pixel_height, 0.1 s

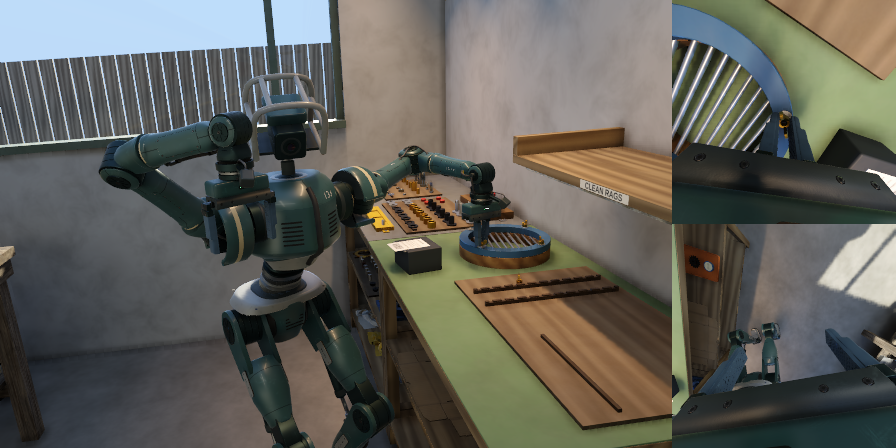R -196 308 980, 0 100 0, -80 0 -60, 110. L 409 545 1568, 0 100 -1, -93 0 -38, 14. Base. Camera 623, -2 28 96, 100 7 0

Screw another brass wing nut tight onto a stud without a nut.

R243239315 L480240078500559500487 B500500500
